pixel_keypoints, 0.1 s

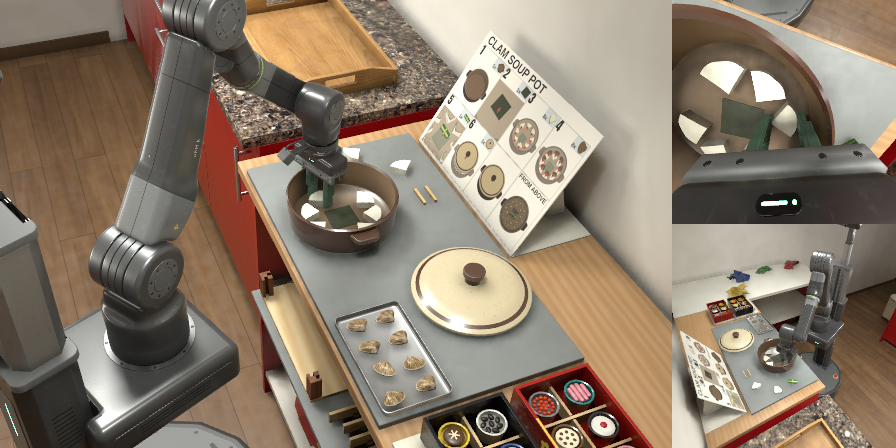R -33 -59 1766, -2 74 67, -70 -49 52, 35. Base. Camera 1179, 2 -74 -67

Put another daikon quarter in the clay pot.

R484388500495469497472446502 B500500500
